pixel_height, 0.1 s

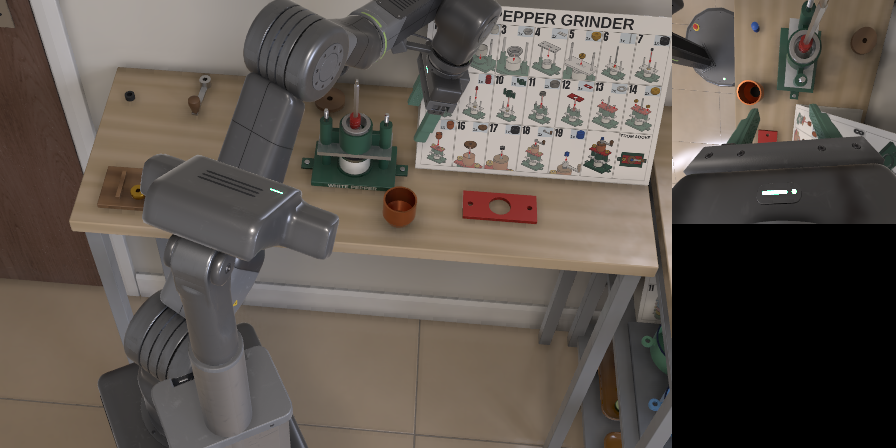R 148 1199 1110, -27 96 -2, -8 0 100, 72. Base. Camera 1372, 1 80 59, 100 -1 0

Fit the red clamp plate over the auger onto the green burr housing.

R444127163501504493500
